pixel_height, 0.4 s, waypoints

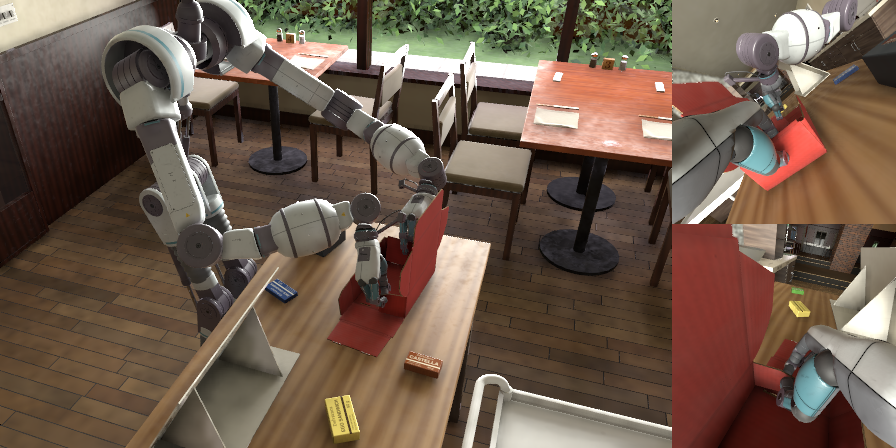R 117 1065 1258, 34 93 -14, -38 1 -92, 0, tips 24 50 132, 28 68 134, 9 56 79. L 207 1060 1499, -7 88 -46, 42 45 79, 0, tips 22 -62 150, 22 -93 154, 9 -55 83. Base. Camera 1111, -1 54 84, 100 1 0

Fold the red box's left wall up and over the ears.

R389291045500507501501t504518491i504482487m500500500 L417241050500507500500t503483492i503526494m500500500 B500500500
